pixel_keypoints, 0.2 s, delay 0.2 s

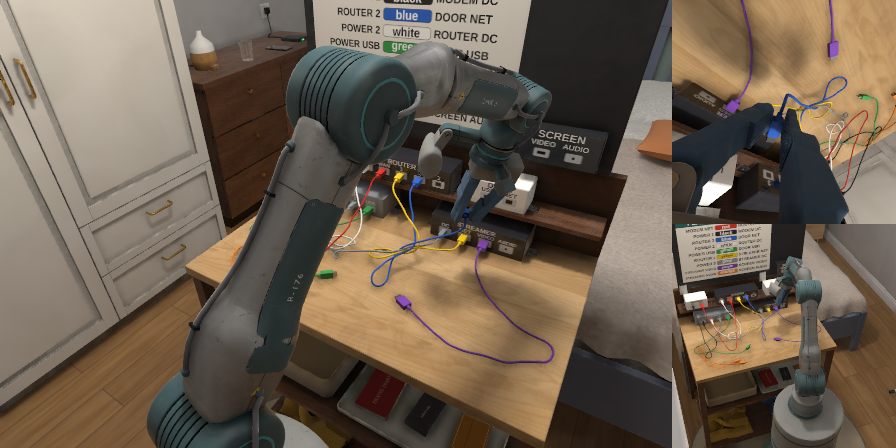R 248 -20 881, -18 71 69, -98 -19 -5, 15. Base. Camera 645, -5 -83 -56

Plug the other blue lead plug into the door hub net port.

R675412517661480521649473532 B500500500
